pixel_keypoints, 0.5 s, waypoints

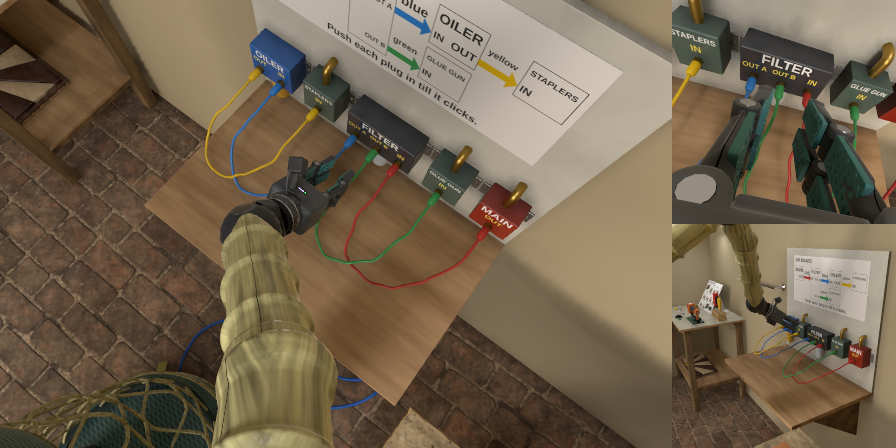R -5 -82 848, 50 -42 76, 78 60 -18, 30. Camera 1851, 3 -31 -95

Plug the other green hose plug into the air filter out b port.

done
